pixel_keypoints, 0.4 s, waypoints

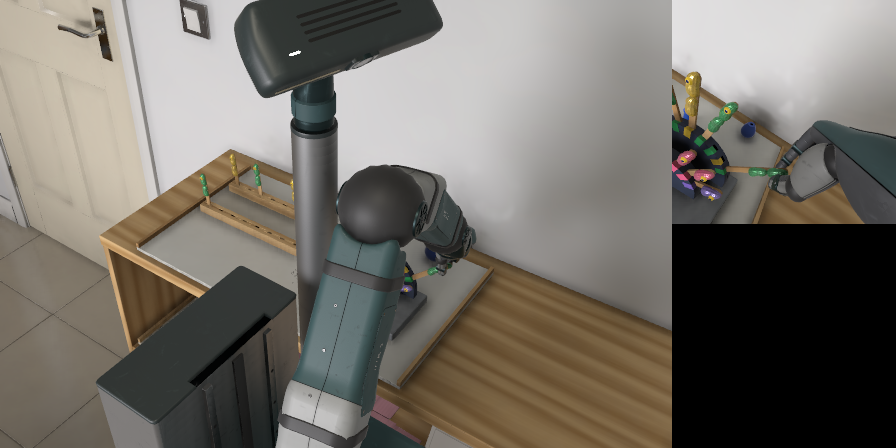R 206 78 1407, -11 66 74, 62 -53 57, 1, tips 15 36 124, 16 59 125, 6 44 73. Base. Camera 1075, 0 -79 -62

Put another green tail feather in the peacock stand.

R625510506609576507613570505t500502500i500498499m501500501 B500500500
